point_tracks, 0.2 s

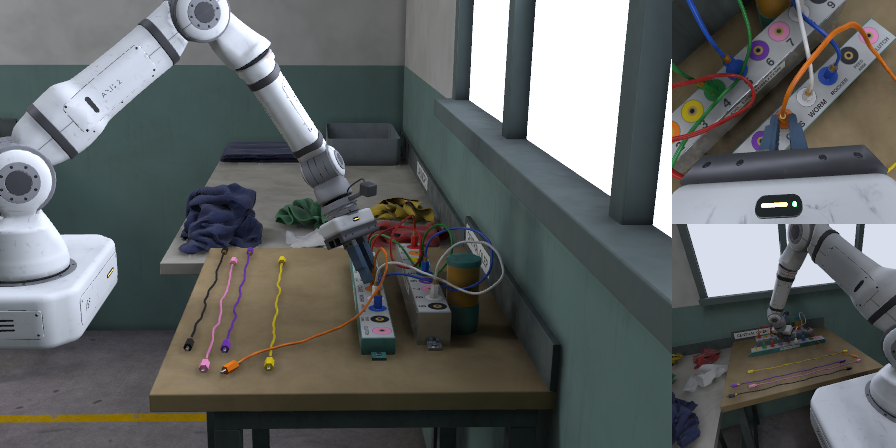R 64 96 1536, 40 91 -8, -63 21 -75, 13. Camera 1420, 0 -96 -27
0: (343.4, 216.1, 1.546)
1: (374.3, 272.0, 1.548)
2: (364.0, 276.4, 1.524)

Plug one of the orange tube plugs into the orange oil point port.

0: (344.7, 225.6, 1.549)
1: (372.3, 282.8, 1.549)
2: (365.8, 285.6, 1.533)
